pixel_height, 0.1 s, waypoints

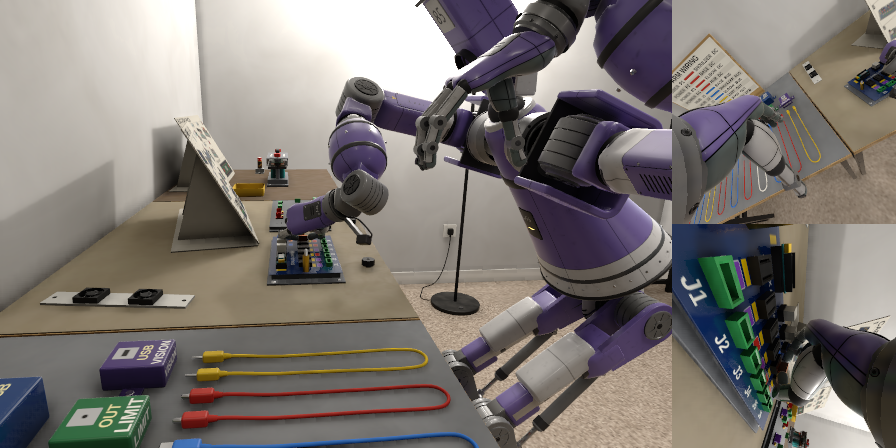R -71 287 933, -13 60 79, -99 0 -16, 10, tips 18 29 107, 18 63 108, 6 45 63, -11 43 56. L 161 58 520, 0 100 0, 99 0 11, 96, tips 15 12 123, 21 -106 124, 4 -106 125, -13 -107 122. Base. Camera 317, 0 26 96, 100 -1 0

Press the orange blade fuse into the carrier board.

R301237031500501500508t499495501i499510500m500499510r500498504 L470156259500501500500t500500500m500500500 B500500500
